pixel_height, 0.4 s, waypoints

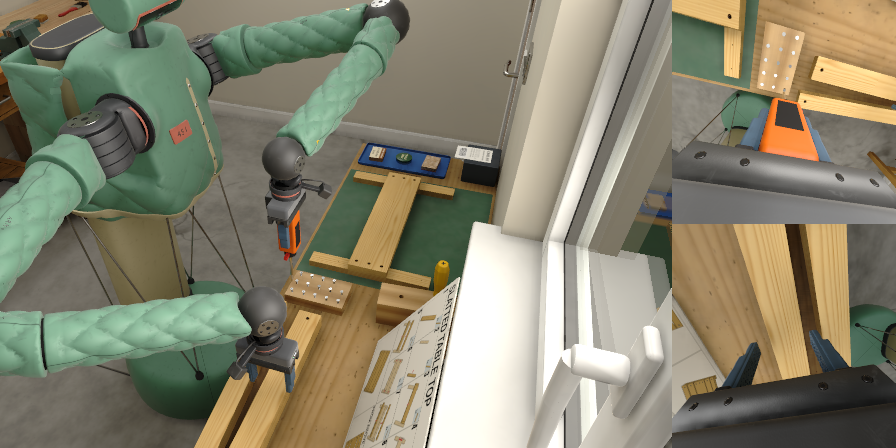R -131 929 626, 0 100 0, -95 0 32, 69. L -107 798 919, 0 100 0, -31 0 -95, 42. Base. Camera 1009, 0 64 77, 100 0 0

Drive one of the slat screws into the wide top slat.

R271379080 L288237205500500500490 B500500500
